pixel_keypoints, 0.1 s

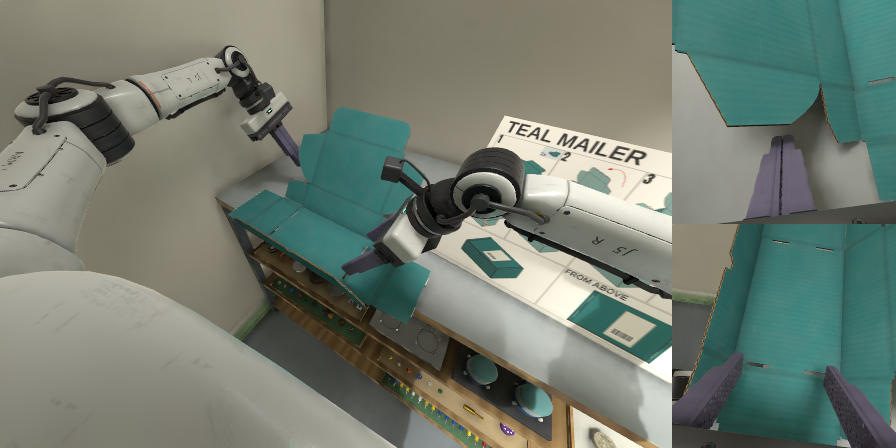R 54 55 457, -43 39 82, 56 -59 58, 90. L -106 -183 652, 46 60 65, -52 78 -34, 0. Base. Head 28 46. Camera 1224, 0 -70 -72

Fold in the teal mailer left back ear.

R537497563490553555519505547 L437354507460413502466403507
